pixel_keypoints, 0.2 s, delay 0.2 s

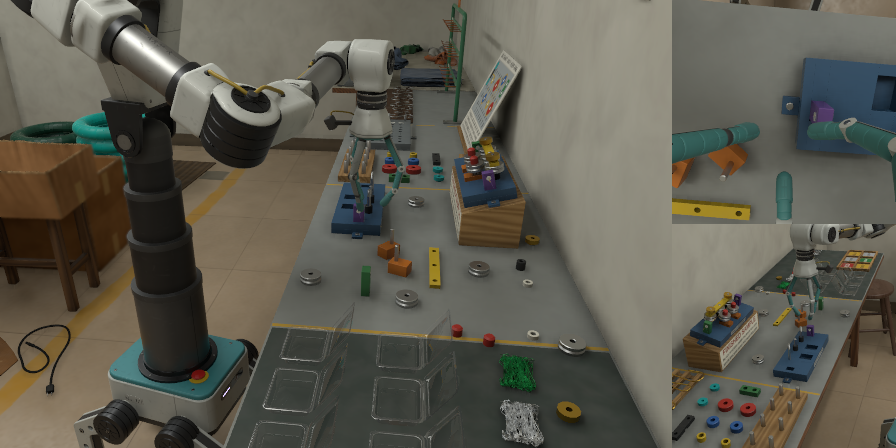R 70 -49 1173, 0 90 43, 54 -36 76, 49, tips 0 -32 199, 27 15 199, -26 15 199. Base. Camera 544, 0 -91 -42

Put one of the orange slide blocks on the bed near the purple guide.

R553408424549506418552483435t500498500i503502501m497502500 B500500500
